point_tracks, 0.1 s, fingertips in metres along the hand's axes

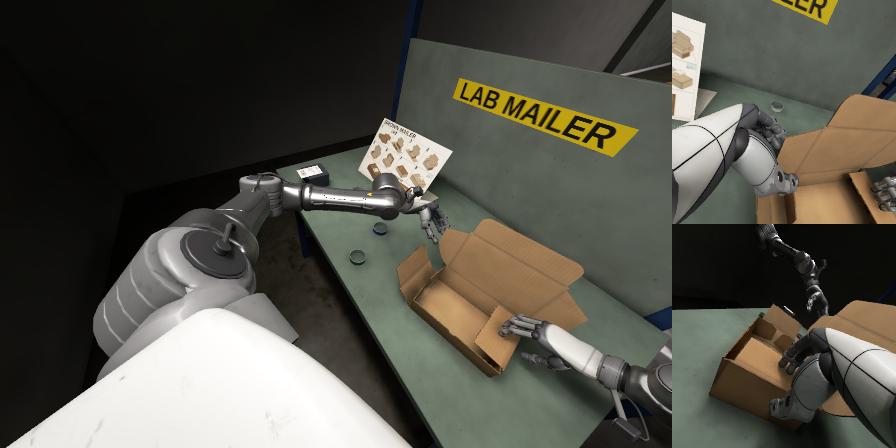R 464 310 578, -21 44 88, -53 -80 27, 49, tips 13 17 134, 25 84 135, 6 81 135, -11 83 131. L 325 34 699, 47 88 3, -71 40 -58, 48, tips 13 -19 134, 25 -82 135, 6 -84 135, -11 -102 131. Base. Camera 1566, 0 -70 -72
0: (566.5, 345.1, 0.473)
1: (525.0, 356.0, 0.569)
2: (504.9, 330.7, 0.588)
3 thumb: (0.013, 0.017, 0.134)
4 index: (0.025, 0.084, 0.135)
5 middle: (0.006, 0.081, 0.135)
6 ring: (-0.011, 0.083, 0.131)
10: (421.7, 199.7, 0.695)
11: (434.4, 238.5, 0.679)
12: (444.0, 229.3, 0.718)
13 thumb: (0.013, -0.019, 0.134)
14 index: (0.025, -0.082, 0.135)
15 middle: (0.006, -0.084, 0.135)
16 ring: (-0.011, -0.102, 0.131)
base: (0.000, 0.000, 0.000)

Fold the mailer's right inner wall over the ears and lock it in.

0: (565.7, 345.1, 0.474)
1: (524.4, 355.9, 0.570)
2: (504.7, 331.2, 0.589)
3 thumb: (0.013, 0.020, 0.134)
4 index: (0.025, 0.083, 0.136)
5 middle: (0.006, 0.082, 0.135)
10: (411.4, 197.1, 0.694)
11: (423.8, 234.3, 0.692)
12: (429.8, 229.8, 0.710)
13 thumb: (0.015, -0.044, 0.129)
14 index: (0.024, -0.068, 0.133)
15 middle: (0.006, -0.075, 0.134)
16 ring: (-0.011, -0.097, 0.132)
